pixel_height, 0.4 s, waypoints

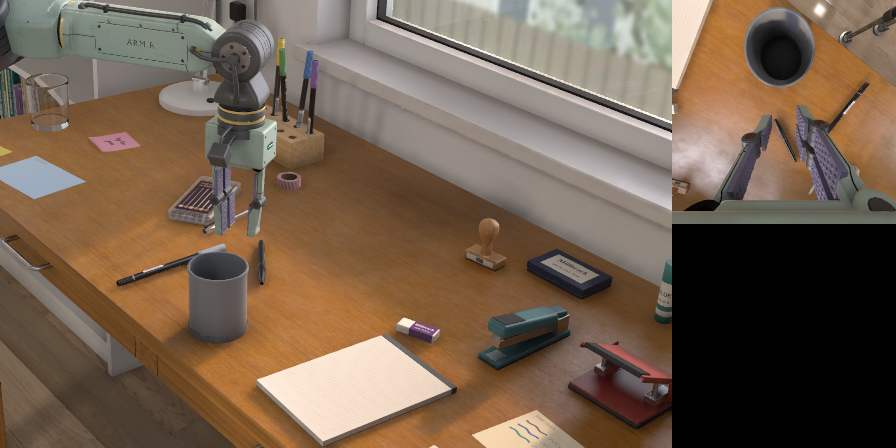R -100 710 1396, -1 100 -1, -95 -1 32, 30. Camera 838, 2 45 89, 100 -5 0

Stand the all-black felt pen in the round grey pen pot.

R261249051501455500500
